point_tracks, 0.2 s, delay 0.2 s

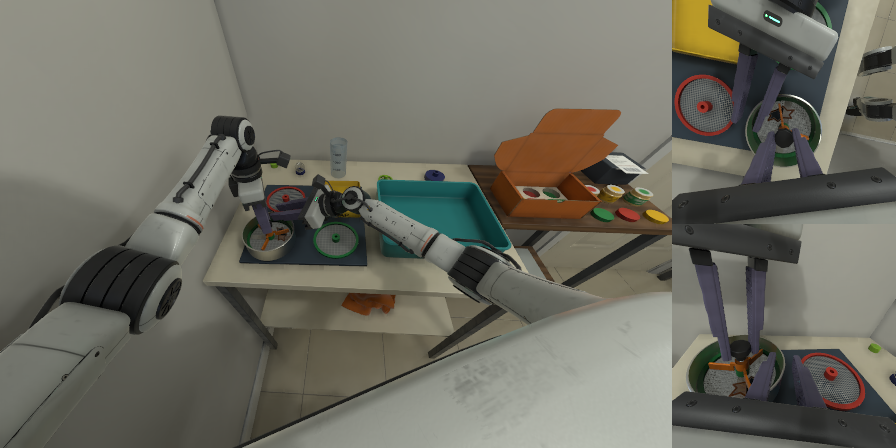R -176 -37 685, -88 8 47, 27 -73 63, 30. L -193 0 623, 1 66 75, 30 71 -63, 30. Camera 553, 0 -66 -75
0: (309.8, 206.2, 0.629)
1: (273.6, 216.7, 0.669)
2: (280.7, 205.3, 0.701)
10: (252.9, 189.4, 0.533)
11: (266.0, 229.6, 0.607)
12: (264.1, 216.7, 0.639)

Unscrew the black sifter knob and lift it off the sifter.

0: (309.7, 206.1, 0.628)
1: (273.4, 216.5, 0.669)
2: (280.6, 205.1, 0.701)
10: (251.9, 186.4, 0.527)
11: (264.7, 223.4, 0.611)
12: (263.9, 218.2, 0.623)
